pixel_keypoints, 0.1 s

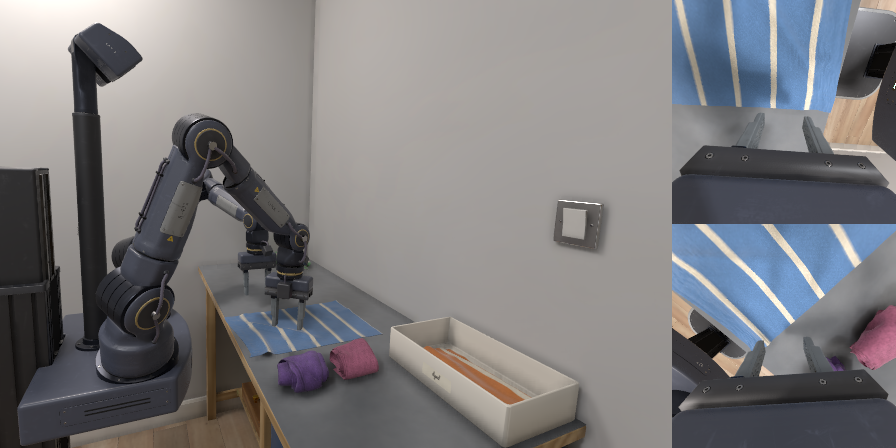R -122 248 972, -6 99 15, 98 9 -19, 55. L -250 208 1216, -4 99 15, -90 3 -44, 55. Base. Camera 1231, 4 -99 -14

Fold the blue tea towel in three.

R456578508440644501469647513 L425541504414598504436595504 B500500500
